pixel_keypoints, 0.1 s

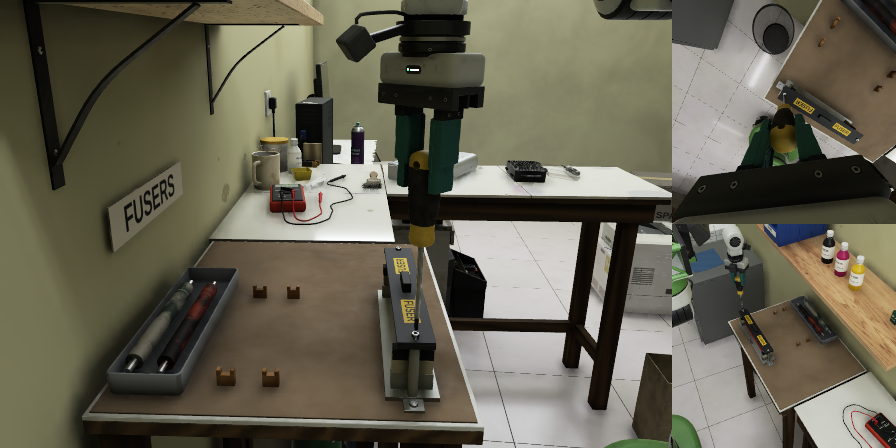R 91 -48 577, 0 95 31, -66 -23 72, 31. Base. Camera 398, 0 -95 -31

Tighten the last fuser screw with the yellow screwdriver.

R594248501608432522568427481 B500500500
